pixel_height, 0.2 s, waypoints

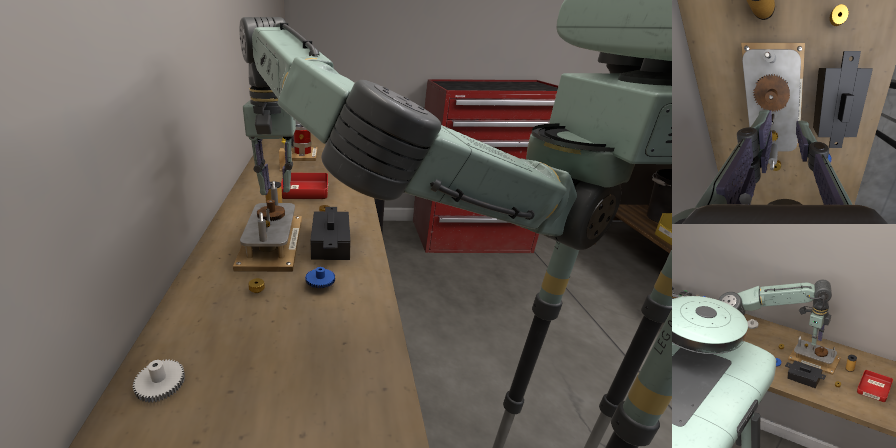R -115 269 697, 1 100 0, 100 -1 0, 29. Base. Camera 406, 0 46 89, 100 -1 0

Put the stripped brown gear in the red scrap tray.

R269187114501499501500 B500500500
